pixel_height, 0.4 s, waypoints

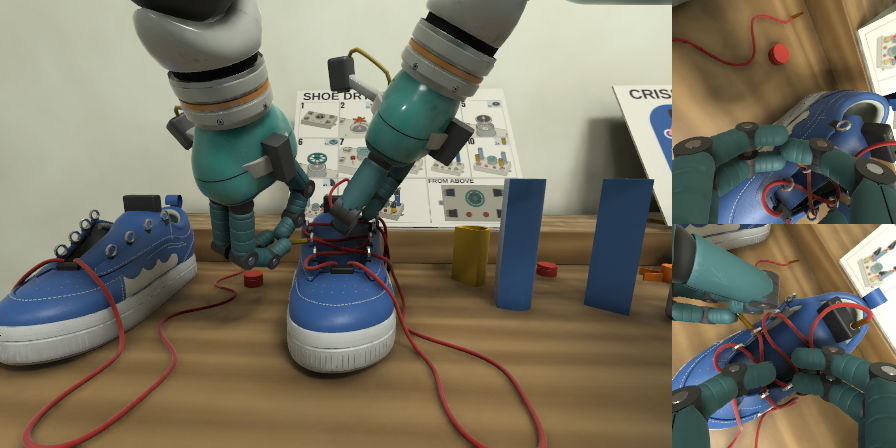R 16 48 304, -38 78 50, 45 -32 83, 12, tips 0 -15 129, 12 14 130, -12 14 131. L -58 74 300, 9 80 60, 54 -54 64, 0, tips 0 6 129, 12 -5 130, -12 -5 130. Base. Head 0 10. Camera 157, 0 17 98, 100 0 0

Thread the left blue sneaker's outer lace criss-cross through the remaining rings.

R351217109500500500501t500500500i500500500m500500500 L276242084500500500500t500499499i500500500m500501499 B500500500 E501500
